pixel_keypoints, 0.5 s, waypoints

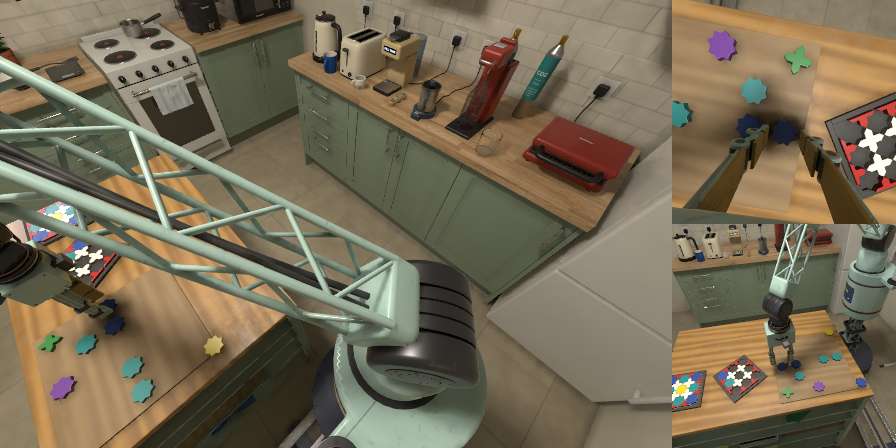R -698 231 777, 0 58 81, -71 -57 41, 61. Base. Camera 821, 0 -58 -81

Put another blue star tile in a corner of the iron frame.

R232595515270633514260604513 B500500500
